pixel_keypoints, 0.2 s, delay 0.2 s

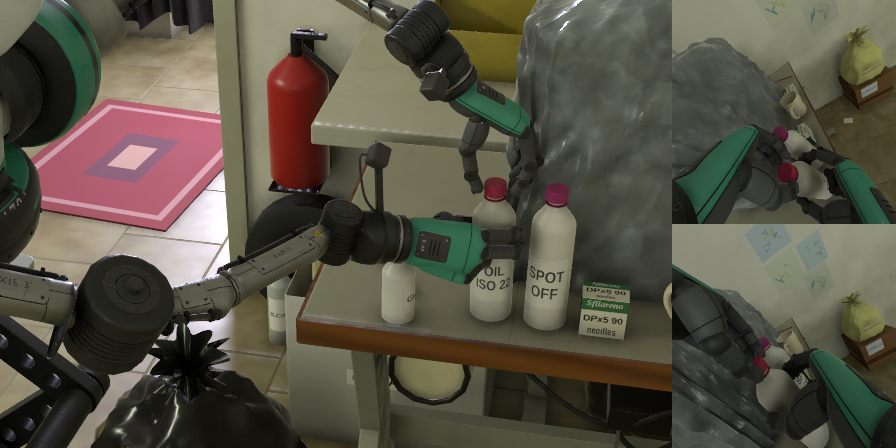R 203 8 1449, 60 -10 79, 78 30 -55, 48, tips 15 15 124, 24 78 125, 6 78 125, -10 43 56, -22 42 51. L 203 -51 1411, 2 86 50, -100 -1 6, 33, tips 15 -23 124, 21 -70 125, 4 -70 125, -13 -71 122, -27 -72 109. Camera 872, -1 -86 -50

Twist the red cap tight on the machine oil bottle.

R606524500637499497672518503t502537489i498481496m499480494r500500500l500500500 L662311500647441500667442501t500488498i499509499m500505499r500510500l500509500
